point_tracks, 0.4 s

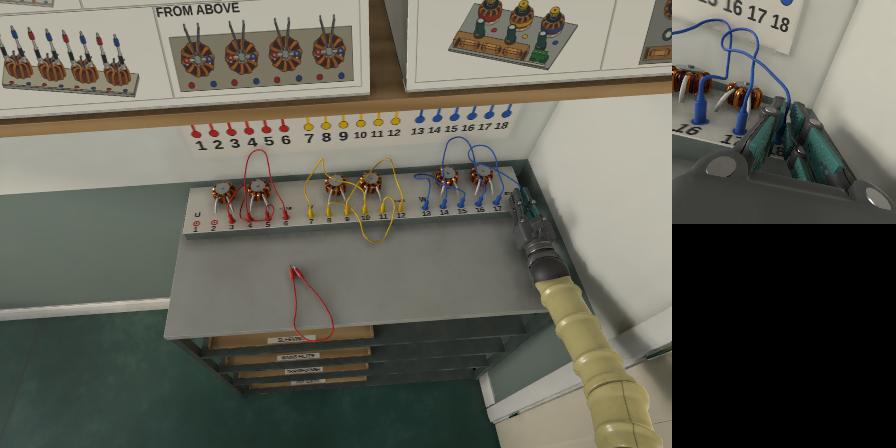R 500 -70 1099, -7 -84 54, 100 -7 1, 11. Base. Camera 965, -3 -54 -84
0: (533.0, 234.8, 1.034)
1: (512.7, 197.5, 1.098)
2: (523.8, 196.7, 1.099)
base: (0.000, 0.000, 0.000)

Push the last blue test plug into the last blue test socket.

0: (533.2, 234.9, 1.033)
1: (506.1, 198.2, 1.098)
2: (530.7, 196.3, 1.099)
